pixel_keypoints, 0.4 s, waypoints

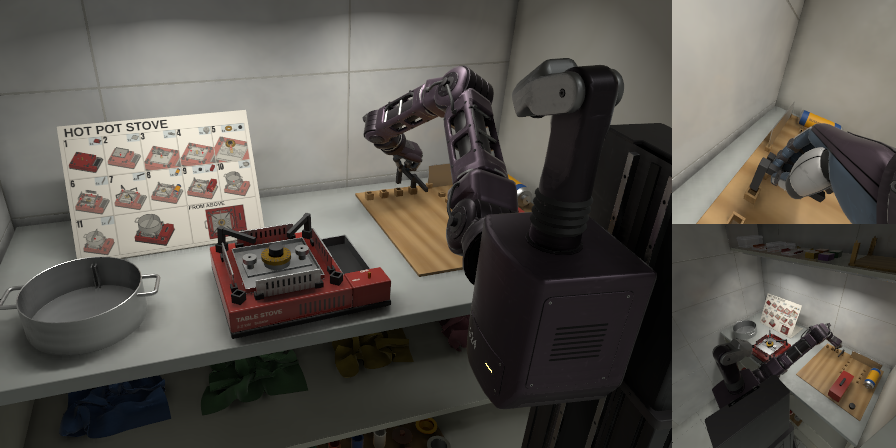R 175 -145 1433, -6 61 79, 95 -21 24, 1, tips 13 34 104, 20 48 105, 6 48 105, -9 35 47, -18 35 43. Base. Camera 643, 1 -88 -47

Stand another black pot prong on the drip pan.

R576350464557404463561401464t506536475i495479489m498480488r500500500l500500500 B500500500
